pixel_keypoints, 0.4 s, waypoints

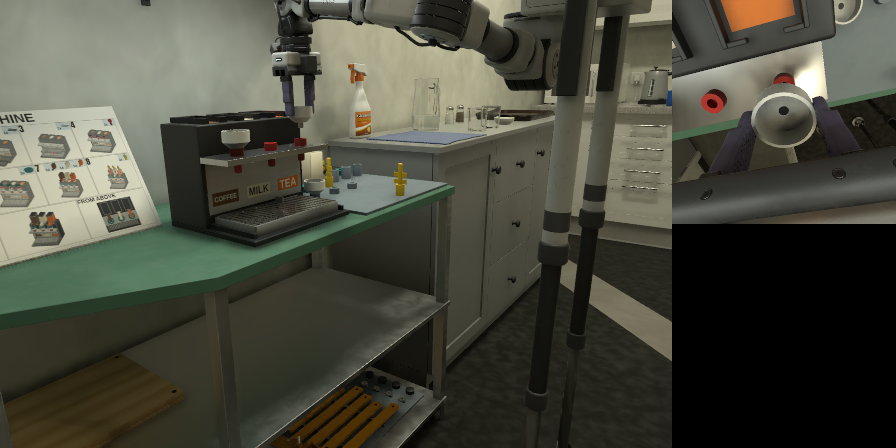R -81 -258 1124, 4 96 28, 63 -24 74, 55. Base. Camera 1103, -3 -96 -27

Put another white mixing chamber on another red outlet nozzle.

R432236438425327442446324438 B500500500
